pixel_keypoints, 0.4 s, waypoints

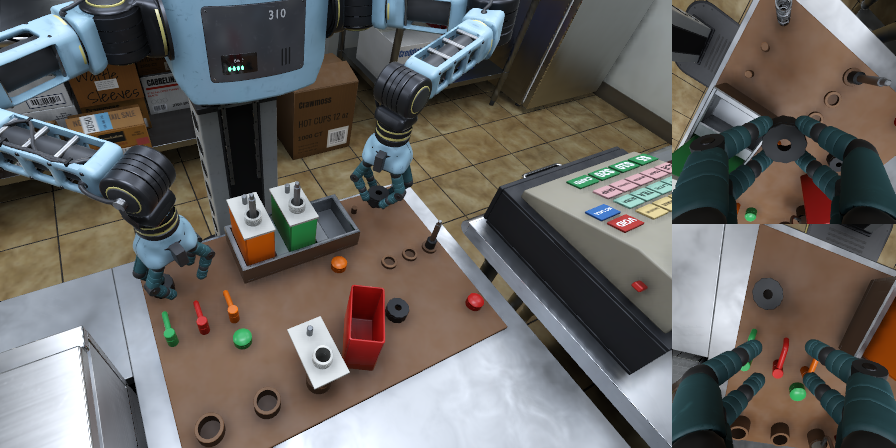R -257 85 684, -6 62 78, 71 -52 47, 39, tips 19 -28 131, 19 28 131, -19 27 131, -19 -28 131. L 82 -59 799, -9 66 75, 88 40 -25, 20, tips 20 18 129, 19 -18 130, -19 -17 130, -19 18 130. Base. Camera 703, 9 -65 -75

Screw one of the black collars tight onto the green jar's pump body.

R298501579306589556328547572t500500500i500500500m500501500r500500500 L498340365498434381486423382t499478490i500537477m500535479r500464478 B500500500
